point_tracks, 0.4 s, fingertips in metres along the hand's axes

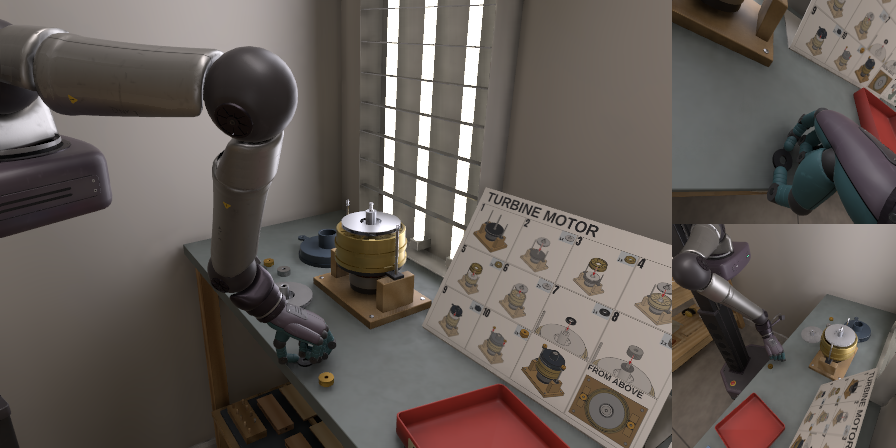R -54 251 933, 1 93 37, 99 -6 13, 12, tips 18 27 107, 18 65 108, 7 44 64, -10 41 58, -22 41 52. Base. Camera 572, -1 -93 -37
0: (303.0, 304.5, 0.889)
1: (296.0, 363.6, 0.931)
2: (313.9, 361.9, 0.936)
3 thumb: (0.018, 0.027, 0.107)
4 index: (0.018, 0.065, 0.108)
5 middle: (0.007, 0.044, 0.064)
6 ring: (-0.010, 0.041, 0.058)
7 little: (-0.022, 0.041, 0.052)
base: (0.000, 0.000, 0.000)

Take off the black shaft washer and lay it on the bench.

0: (302.7, 299.7, 0.886)
1: (295.1, 359.3, 0.928)
2: (314.4, 357.4, 0.933)
3 thumb: (0.018, 0.024, 0.107)
4 index: (0.018, 0.067, 0.108)
6 ring: (-0.011, 0.042, 0.058)
7 little: (-0.021, 0.041, 0.052)
